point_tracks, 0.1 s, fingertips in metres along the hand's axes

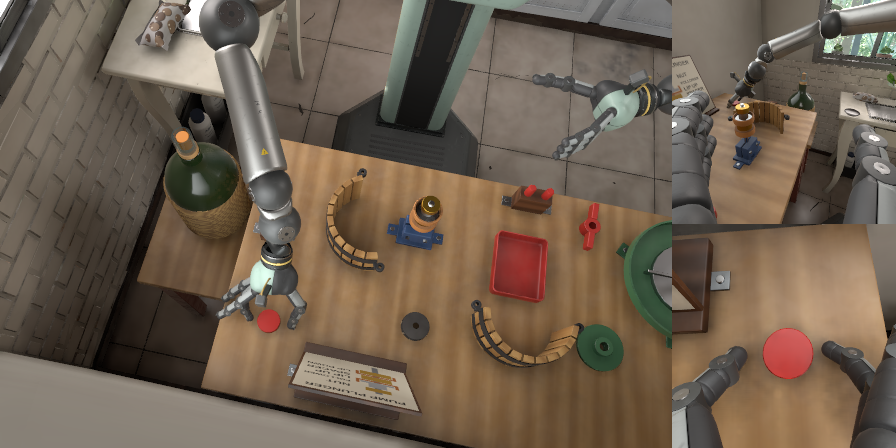R -134 194 1067, -14 84 53, -98 -18 3, 70, tips 0 -44 145, 23 98 133, 0 43 146, -23 102 129. L 397 -202 949, -99 15 -2, -15 -92 37, 126, tips 0 76 145, 23 -74 147, 0 -74 147, -23 -74 147. Camera 1089, 3 -34 -94
0: (274.1, 271.4, 1.003)
1: (291.1, 321.5, 1.065)
2: (248.4, 313.3, 1.068)
3 thumb: (0.000, -0.044, 0.145)
4 index: (0.023, 0.098, 0.133)
5 middle: (0.000, 0.043, 0.146)
6 ring: (-0.023, 0.102, 0.129)
10: (616.8, 102.4, 0.951)
11: (540.7, 79.4, 0.976)
12: (564.8, 146.7, 0.922)
13 thumb: (0.000, 0.076, 0.145)
14 index: (0.023, -0.074, 0.147)
15 middle: (0.000, -0.074, 0.147)
16 ring: (-0.023, -0.074, 0.147)

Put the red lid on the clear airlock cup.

0: (273.8, 271.4, 1.005)
1: (290.5, 321.2, 1.067)
2: (248.5, 313.2, 1.070)
3 thumb: (0.000, -0.043, 0.145)
4 index: (0.023, 0.102, 0.129)
5 middle: (0.000, 0.041, 0.147)
10: (616.6, 102.7, 0.951)
11: (540.5, 79.8, 0.976)
12: (564.7, 147.1, 0.922)
